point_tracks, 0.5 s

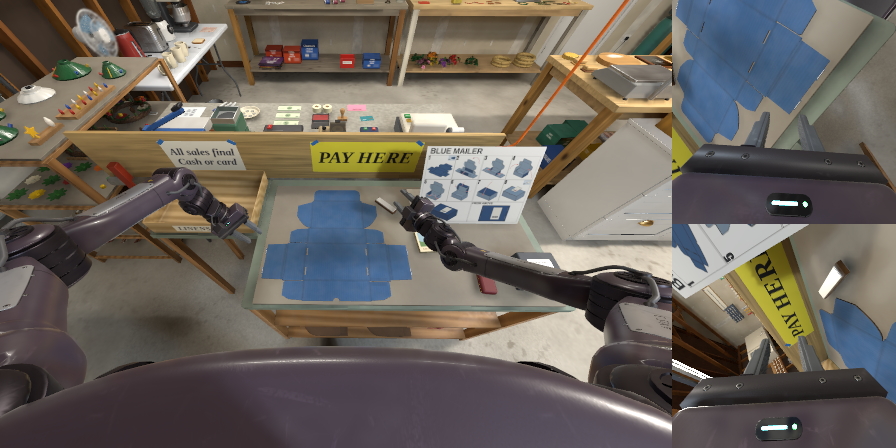R 228 -90 790, -32 -62 72, -35 78 52, 40. L -285 39 769, 48 50 72, -77 63 8, 40. Base. Head 0 55. Camera 773, 0 -57 -82
0: (419.8, 217.9, 0.704)
1: (404.1, 190.2, 0.775)
2: (395.6, 204.4, 0.805)
10: (222.4, 216.0, 0.683)
11: (245.4, 239.8, 0.771)
12: (258.4, 228.8, 0.767)
base: (0.000, 0.000, 0.000)
head: (0.000, 0.961)

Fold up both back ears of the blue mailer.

0: (430.8, 224.0, 0.727)
1: (410.2, 205.5, 0.825)
2: (399.8, 217.9, 0.825)
10: (277.4, 207.0, 0.736)
11: (279.9, 227.8, 0.837)
12: (295.7, 226.7, 0.831)
